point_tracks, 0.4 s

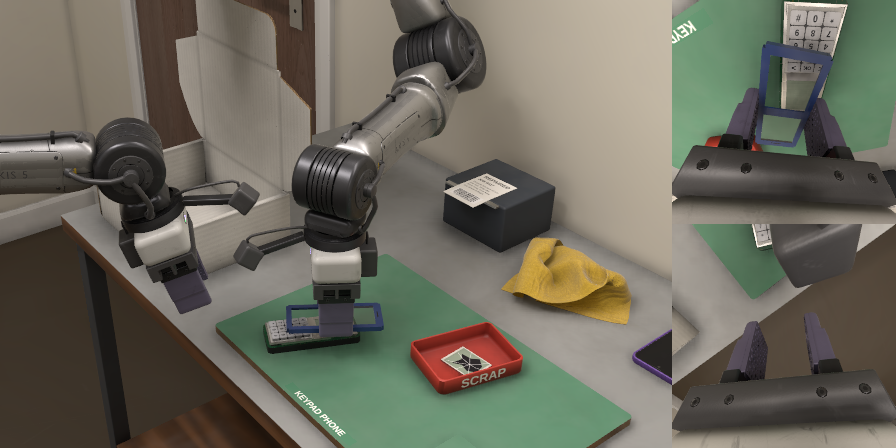R -167 72 1030, 28 80 53, 20 49 -85, 40. L -2 104 1064, 0 87 50, -6 -50 86, 48. Base. Camera 680, 0 -87 -50
0: (148.4, 200.8, 0.967)
1: (188.0, 271.6, 1.056)
2: (191.3, 300.4, 1.005)
10: (333.7, 223.0, 1.004)
11: (331.9, 294.3, 1.093)
12: (335.2, 327.8, 1.035)
base: (0.000, 0.000, 0.000)

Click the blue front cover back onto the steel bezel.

0: (144.6, 200.5, 0.965)
1: (184.5, 271.4, 1.054)
2: (187.7, 300.3, 1.003)
10: (330.0, 214.5, 1.021)
11: (327.7, 294.6, 1.093)
12: (332.4, 308.0, 1.069)
